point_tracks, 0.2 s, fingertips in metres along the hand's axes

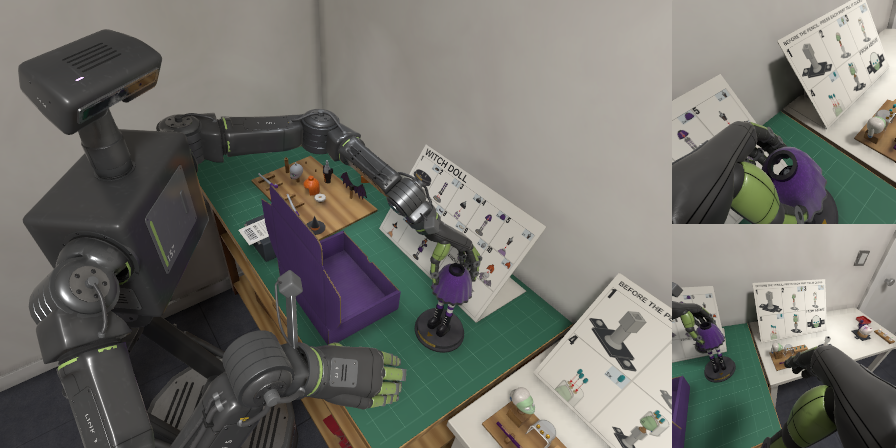R 33 211 666, 7 30 95, 99 7 -10, 96, tips 15 -12 123, 21 106 124, 4 106 125, -13 107 122, -28 104 102. L 263 119 976, 6 93 37, -99 11 -11, 68, tips 15 -7 124, 21 -89 126, 4 -91 125, -12 -84 122, -28 -86 109. Base. Camera 954, -1 -74 -68
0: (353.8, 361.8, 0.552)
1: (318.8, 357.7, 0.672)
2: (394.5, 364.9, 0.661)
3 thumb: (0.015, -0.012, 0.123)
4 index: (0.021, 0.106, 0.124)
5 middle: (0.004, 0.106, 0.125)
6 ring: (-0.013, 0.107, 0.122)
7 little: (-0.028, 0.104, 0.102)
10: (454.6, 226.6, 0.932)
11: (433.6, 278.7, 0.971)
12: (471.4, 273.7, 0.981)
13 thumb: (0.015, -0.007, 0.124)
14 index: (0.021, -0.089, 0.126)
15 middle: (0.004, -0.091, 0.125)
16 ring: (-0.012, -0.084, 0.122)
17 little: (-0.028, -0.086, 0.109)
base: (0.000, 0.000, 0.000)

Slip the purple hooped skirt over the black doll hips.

0: (354.0, 362.0, 0.552)
1: (318.9, 357.8, 0.672)
2: (394.6, 365.0, 0.661)
10: (453.7, 228.1, 0.934)
11: (436.0, 279.5, 0.974)
12: (467.4, 275.4, 0.983)
13 thumb: (0.015, -0.017, 0.124)
14 index: (0.021, -0.083, 0.126)
15 middle: (0.004, -0.087, 0.125)
